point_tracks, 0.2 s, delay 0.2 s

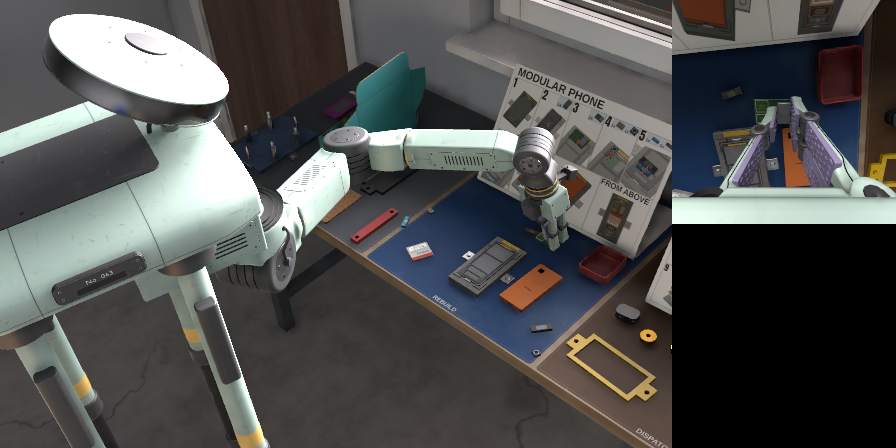R 445 23 1770, 32 64 70, 57 46 -68, 15. Base. Camera 1315, -13 -74 -66
0: (543.2, 195.7, 1.686)
1: (545.8, 230.3, 1.782)
2: (558.6, 238.3, 1.758)
base: (0.000, 0.000, 0.000)

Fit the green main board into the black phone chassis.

0: (506.7, 195.3, 1.696)
1: (507.3, 232.7, 1.789)
2: (518.8, 239.1, 1.770)
